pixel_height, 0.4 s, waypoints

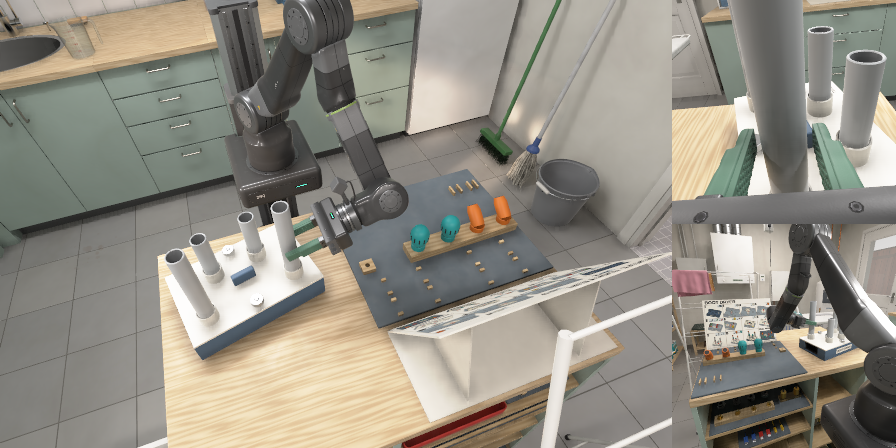R -129 639 517, -91 25 -32, -33 1 95, 44. Base. Camera 800, -4 74 67, 100 5 0

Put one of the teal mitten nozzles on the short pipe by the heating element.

R316231177503505491500 B500500500
